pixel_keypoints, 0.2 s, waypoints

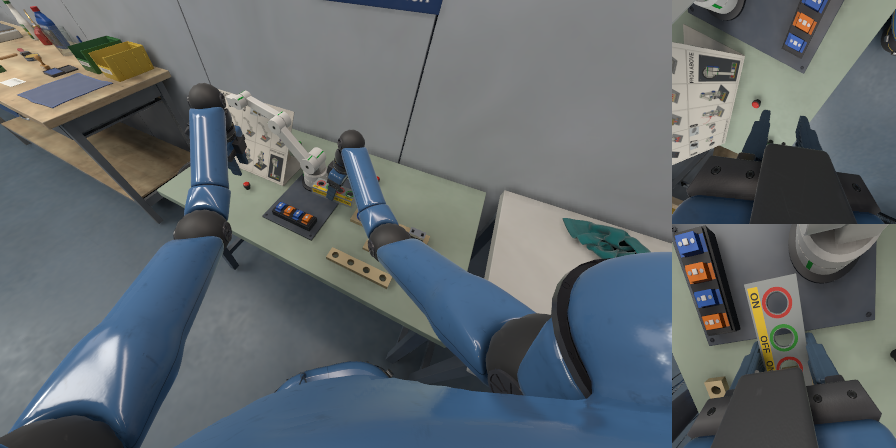R -5 -122 873, -22 50 84, 48 -69 54, 56. L -306 -185 752, -2 46 89, -26 86 -45, 38. Base. Camera 1507, 0 -60 -80

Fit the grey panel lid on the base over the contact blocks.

R491418482480460487489444481 L389368500 B500500500
